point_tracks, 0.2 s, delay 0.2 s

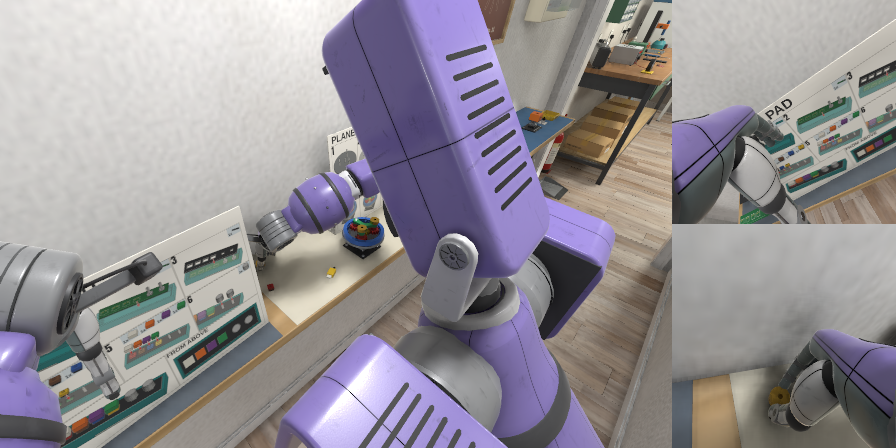R -200 99 926, -27 78 57, -8 -61 79, 10, tips 15 29 124, 16 63 125, 7 43 69, -10 40 61. L -286 151 401, -3 79 61, 76 41 -50, 96, tips 15 12 123, 21 -106 124, 4 -106 125, -13 -107 122. Base. Camera 1544, 3 -80 -61
0: (267.0, 225.5, 0.858)
1: (259.5, 264.2, 0.914)
2: (260.6, 256.6, 0.938)
3: (0.015, 0.029, 0.124)
4: (0.016, 0.063, 0.125)
5: (0.007, 0.043, 0.069)
6: (-0.010, 0.040, 0.061)
10: (35.4, 282.1, 0.328)
11: (108.9, 386.6, 0.372)
12: (68.2, 326.0, 0.430)
13: (0.015, 0.012, 0.123)
14: (0.021, -0.106, 0.124)
15: (0.004, -0.106, 0.125)
16: (-0.013, -0.107, 0.122)
base: (0.000, 0.000, 0.000)

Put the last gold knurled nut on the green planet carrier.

0: (266.4, 219.9, 0.847)
1: (259.0, 258.2, 0.908)
2: (259.7, 253.1, 0.924)
3: (0.016, 0.040, 0.121)
4: (0.017, 0.052, 0.122)
5: (0.007, 0.043, 0.065)
6: (-0.010, 0.041, 0.057)
10: (35.4, 282.1, 0.328)
11: (108.8, 386.7, 0.372)
12: (68.1, 326.1, 0.430)
